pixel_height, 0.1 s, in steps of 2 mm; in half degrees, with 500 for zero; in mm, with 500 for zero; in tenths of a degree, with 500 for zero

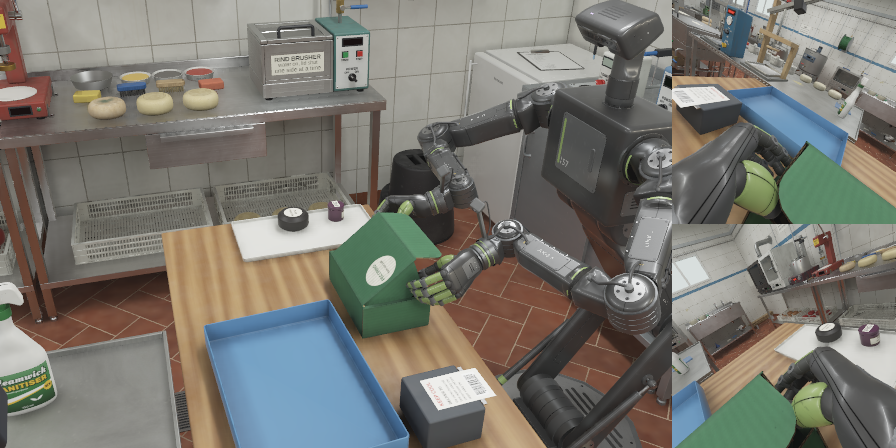R 108 802 1375, -62 48 -62, -73 -6 68, 1, tips 15 42 124, 22 60 127, 4 55 125, -12 53 121, -27 56 109. L 173 810 1171, -84 50 23, 30 6 95, 19, tips 15 -29 124, 21 -65 125, 5 -61 125, -13 -62 121, -28 -61 110. Base. Camera 1786, 0 50 87, 100 -1 0

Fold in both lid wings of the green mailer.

R379231491501498499499t500515495i498484494m500495498r500500500l500500500 L414281488500500500499t500497500i501497497m500499500r500500500l500496499 B500500500
